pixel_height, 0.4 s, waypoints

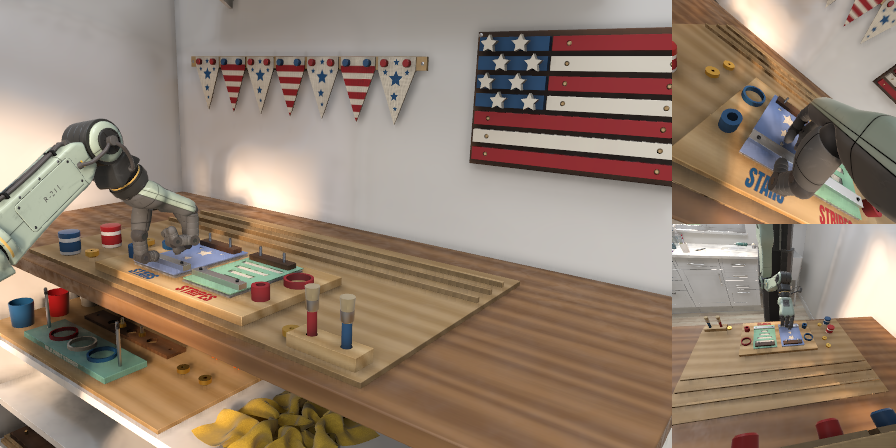R -299 337 1051, 4 100 5, 65 -6 76, 18, tips 22 30 128, 23 80 130, 8 53 89, -13 48 79. Base. Camera 380, 0 24 97, 100 -2 0

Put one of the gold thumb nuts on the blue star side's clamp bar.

R167246066495500504499t500502500i500501500m500500500r500500500 B500500500
